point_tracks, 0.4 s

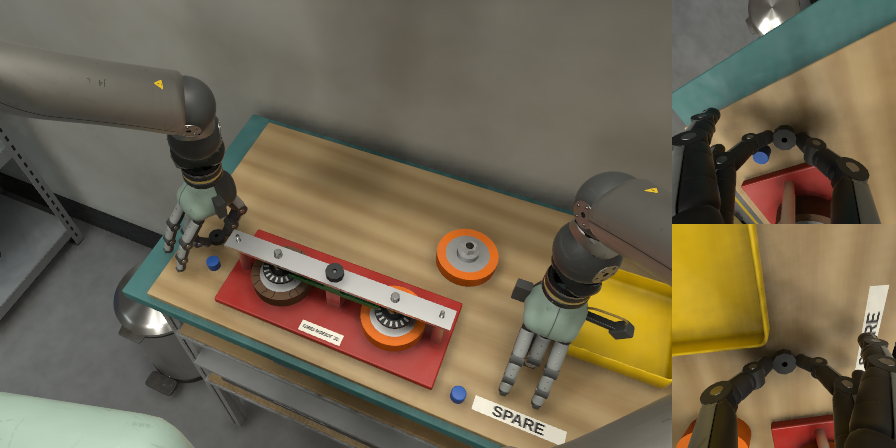R 294 178 847, 0 63 78, -41 71 -57, 23, tips 0 -21 145, 23 86 141, 0 20 147, -23 86 141. L -205 18 978, -3 62 78, 81 -44 38, 22, tips 0 22 145, 23 -78 145, 0 -18 146, -23 -78 145. Base. Camera 838, -4 -58 -82
0: (557.3, 300.4, 0.754)
1: (536.1, 331.0, 0.859)
2: (530.0, 355.0, 0.835)
3: (0.000, -0.021, 0.145)
4: (0.023, 0.086, 0.141)
5: (0.000, 0.020, 0.147)
6: (-0.023, 0.086, 0.141)
10: (205.0, 186.3, 0.884)
11: (226.2, 228.1, 0.986)
12: (204.0, 239.1, 0.970)
13: (0.000, 0.022, 0.145)
14: (0.023, -0.078, 0.145)
15: (0.000, -0.018, 0.146)
16: (-0.023, -0.078, 0.145)
base: (0.000, 0.000, 0.000)

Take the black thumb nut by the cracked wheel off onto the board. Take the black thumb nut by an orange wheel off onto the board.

0: (557.4, 300.5, 0.754)
1: (535.2, 335.2, 0.855)
2: (531.2, 350.8, 0.839)
3: (0.000, -0.017, 0.144)
4: (0.023, 0.088, 0.139)
5: (0.000, 0.014, 0.145)
6: (-0.023, 0.090, 0.139)
10: (206.0, 188.5, 0.887)
11: (223.3, 231.6, 0.986)
12: (208.7, 238.9, 0.975)
13: (0.000, 0.014, 0.142)
14: (0.023, -0.079, 0.145)
15: (0.000, -0.006, 0.142)
